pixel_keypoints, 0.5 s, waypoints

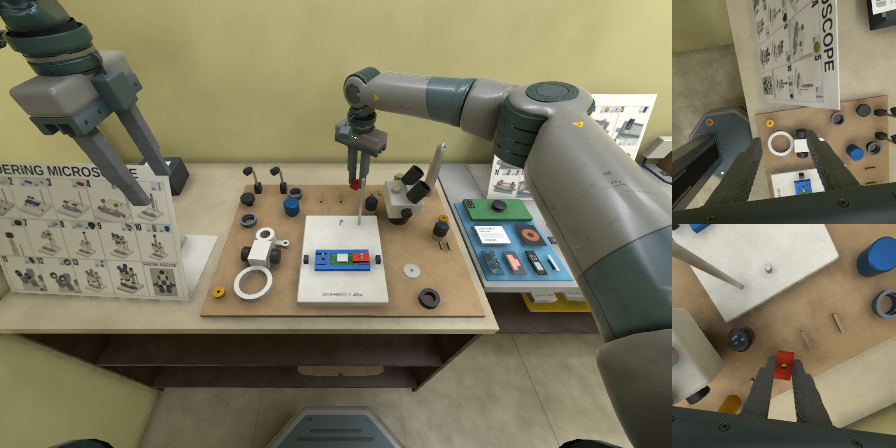R 62 -125 769, 0 67 75, -79 -45 41, 23. L -297 -67 420, 0 67 75, 0 -75 67, 63. Base. Head 0 48. Camera 567, 0 -67 -74

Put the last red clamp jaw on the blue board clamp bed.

R481397348486463363480451371 L264325500 B500500500 E499500
